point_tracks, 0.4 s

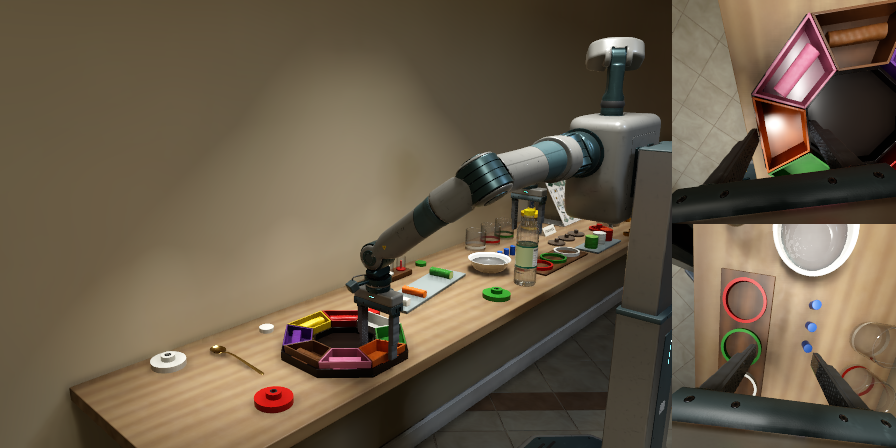R 754 18 2399, 2 97 25, -71 -17 69, 95. L 110 326 1589, 2 97 25, -71 -17 68, 88. Base. Camera 764, -1 -97 -26
0: (527.5, 197.8, 2.369)
1: (539.2, 230.0, 2.360)
2: (512.4, 225.0, 2.439)
10: (377.1, 304.9, 1.558)
11: (361.8, 341.5, 1.626)
12: (393.1, 354.1, 1.552)
base: (0.000, 0.000, 0.000)

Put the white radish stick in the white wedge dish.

0: (527.5, 197.8, 2.369)
1: (539.2, 230.0, 2.360)
2: (512.5, 225.0, 2.439)
10: (377.5, 284.9, 1.556)
11: (362.2, 322.4, 1.623)
12: (393.7, 334.0, 1.550)
